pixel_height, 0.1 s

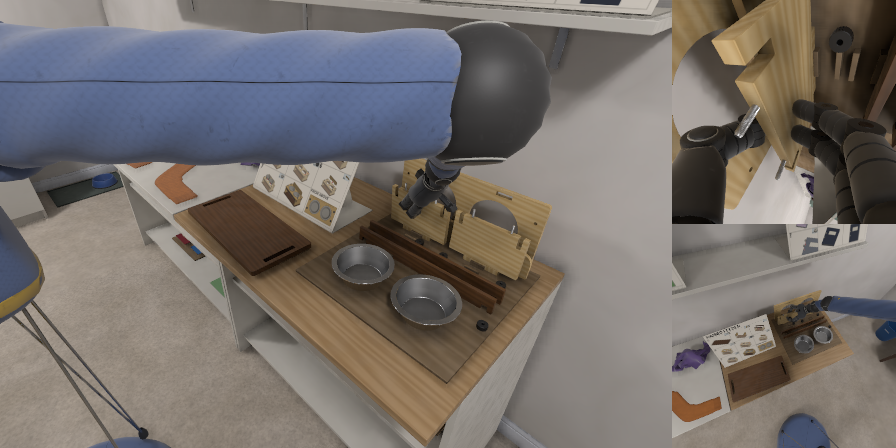R 240 562 944, 2 74 67, -81 41 -43, 13, tips 0 -18 176, 15 17 178, -15 18 178. Base. Camera 685, 0 56 83, 100 0 0

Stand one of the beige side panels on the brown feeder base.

R419202124499499501487t500511496i500490496m500489496 B500500500
